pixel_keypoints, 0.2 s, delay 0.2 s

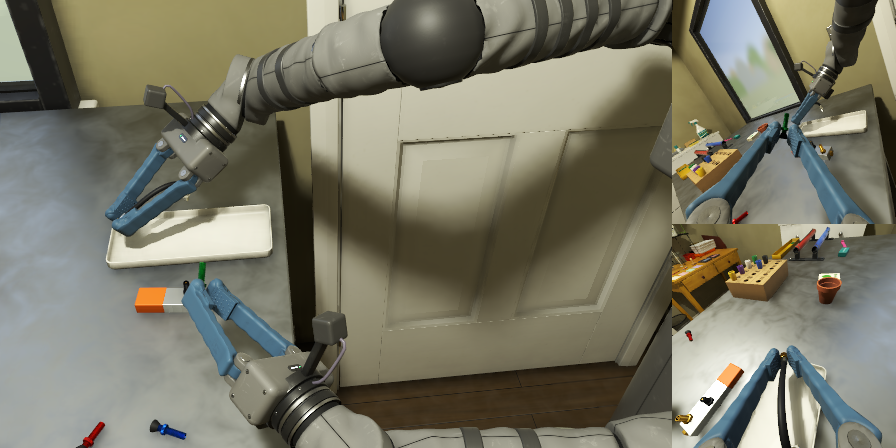R -292 -6 897, -71 70 3, -55 -58 60, 10. L -141 79 713, -65 -58 50, 58 6 81, 12. Camera 671, 0 -73 -68

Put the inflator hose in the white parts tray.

R355434527296528529290511526 L435720500376606493363606507
